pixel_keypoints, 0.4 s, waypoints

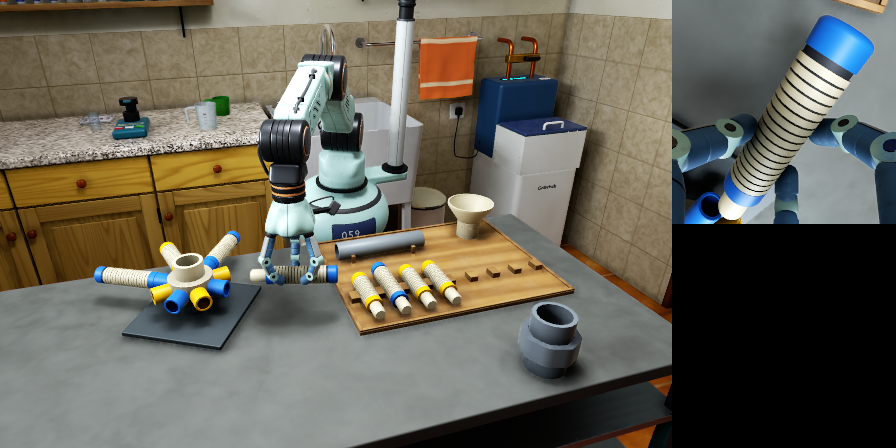R -79 94 917, 2 93 36, -2 36 -93, 39, tips 0 -29 146, 21 15 145, -22 15 145. Base. Camera 594, -2 -90 -44

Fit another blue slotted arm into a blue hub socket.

R432488491439572479430587494t500514495i488490494m513490494 B500500500
